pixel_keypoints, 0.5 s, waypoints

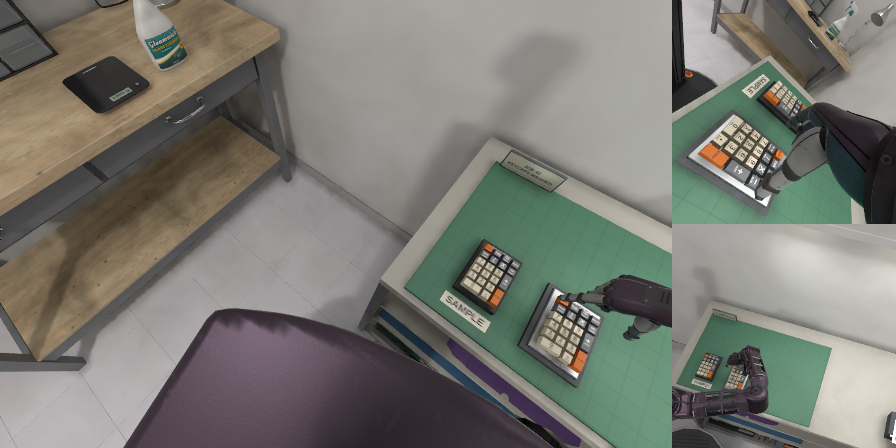R 436 154 469, 6 50 86, -77 -53 36, 61, tips 13 -11 103, 13 89 104, 6 37 62, -8 34 56, -18 33 50. Base. Camera 587, 0 -46 -89

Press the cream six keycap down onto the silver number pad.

R831540465783606481728558476t500500500i500501500m500500500r500500500l500500500 B500500500
